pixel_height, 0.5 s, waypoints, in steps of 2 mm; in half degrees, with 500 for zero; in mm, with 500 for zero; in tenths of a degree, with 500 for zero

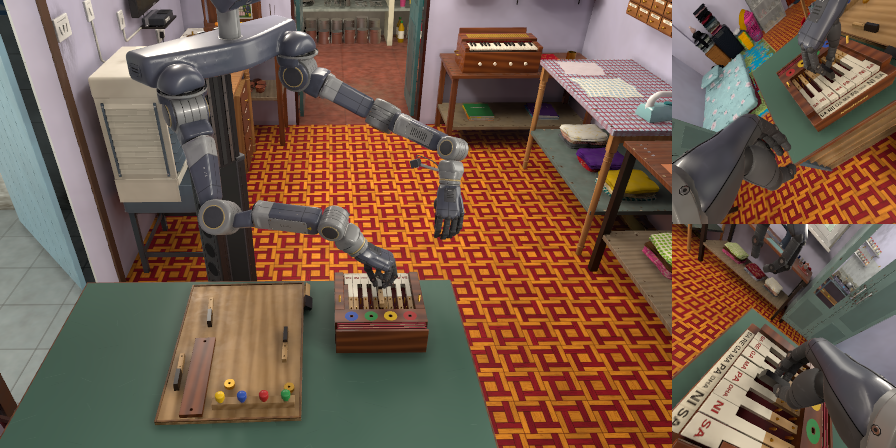R 117 953 1118, 6 100 -3, 100 -6 3, 7, tips 15 35 125, 24 57 125, 6 57 126, -10 43 55, -22 42 51. L 293 899 1283, -7 99 12, 3 -12 99, 20, tips 15 -29 124, 21 -64 125, 4 -64 126, -12 -65 122, -28 -67 109. Base. Camera 1890, 0 56 83, 100 0 0

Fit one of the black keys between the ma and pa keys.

R379284463500500500493t501513496i499494498m500493498r500500500l500500500 L437229495500500500499t500499500i500500500m500499499r500500500l500500500 B500500500
